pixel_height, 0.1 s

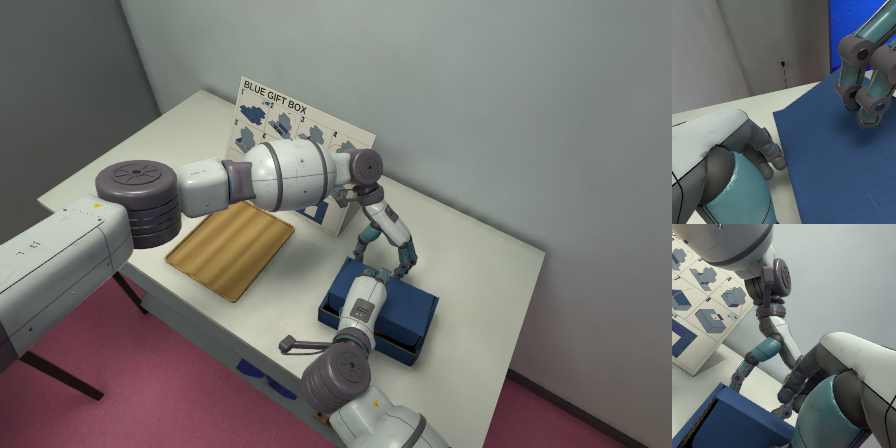R 112 740 356, 22 87 43, 39 -49 78, 51, tips 21 22 153, 30 93 154, 5 93 154. L 158 808 482, -14 94 -30, -93 -2 38, 80, tips 20 -8 154, 29 -109 155, 6 -108 155. Camera 883, 5 80 60, 100 -7 0

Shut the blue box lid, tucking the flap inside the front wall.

R365299136499500500485t500507500i500500500 L377265074500501500494t501494500i501506500m500502500
